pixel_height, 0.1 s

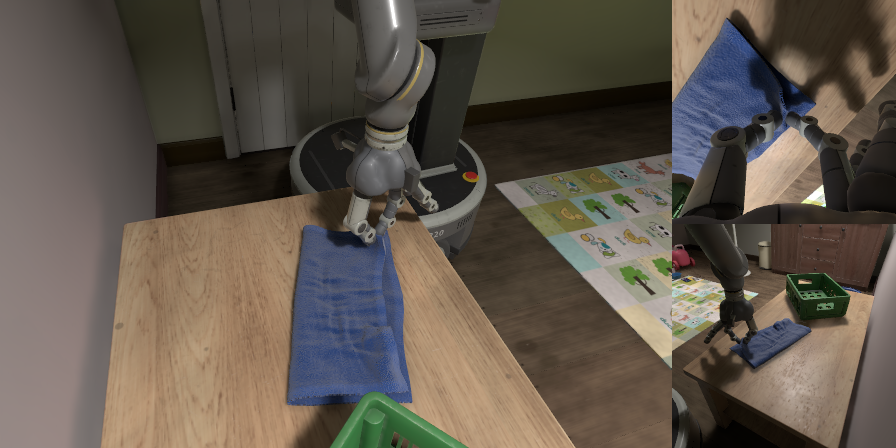R 81 484 524, 1 100 0, 74 0 67, 2, tips 0 -14 177, 30 121 160, 0 12 180, -30 119 162. Camera 534, 2 67 74, 100 -3 0

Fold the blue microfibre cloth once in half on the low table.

R373225058500500500498t500513494i500492506m500480491r500493506
